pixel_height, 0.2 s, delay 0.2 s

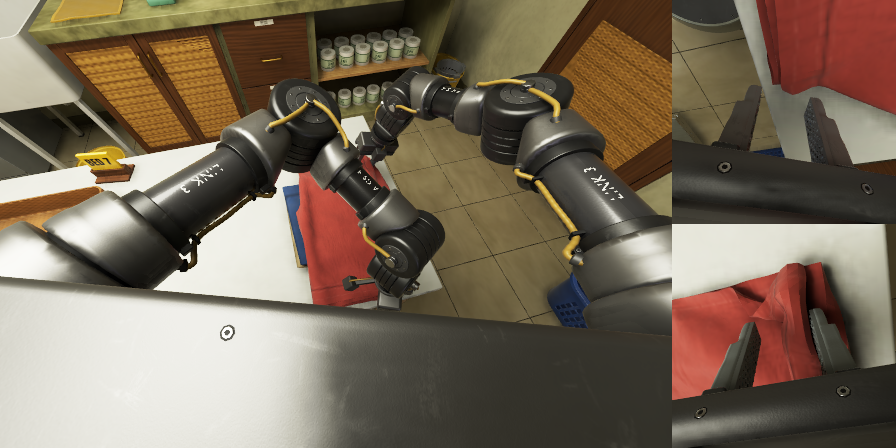R 92 605 545, -26 96 15, 95 22 19, 45. L 129 618 137, 13 99 4, 16 -6 98, 40. Base. Head 5 62. Camera 654, 0 88 47, 100 0 0

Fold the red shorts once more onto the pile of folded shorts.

R368161050500500500500 L386289047500500500512 B500500500 E500500
